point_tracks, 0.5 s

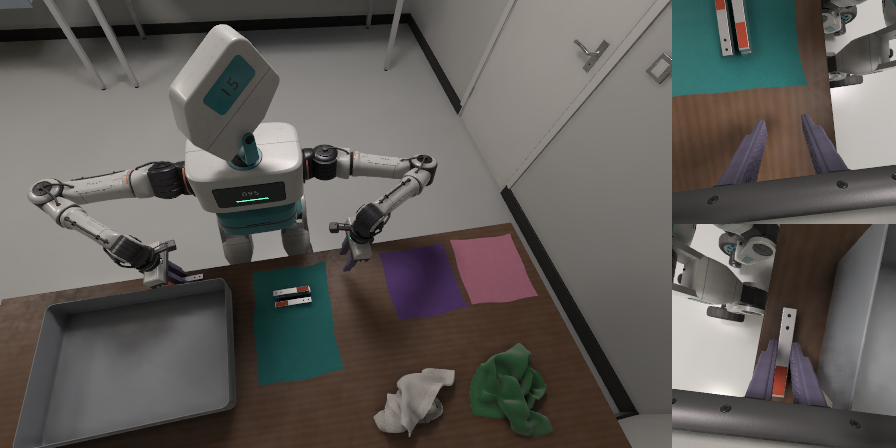R -504 185 1102, 19 46 87, 24 84 -49, 18. L 31 119 1087, -23 53 82, -20 -85 49, 49. Base. Camera 1888, 6 -51 -86
0: (160.2, 266.1, 0.998)
1: (183.6, 273.2, 1.112)
2: (183.7, 283.8, 1.093)
10: (354.5, 241.5, 0.988)
11: (342.2, 249.8, 1.103)
12: (346.5, 268.7, 1.070)
base: (0.000, 0.000, 0.000)

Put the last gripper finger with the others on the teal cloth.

0: (159.6, 265.3, 0.994)
1: (183.2, 273.8, 1.105)
2: (183.3, 281.9, 1.090)
10: (354.5, 241.6, 0.988)
11: (342.1, 249.8, 1.104)
12: (346.5, 268.7, 1.070)
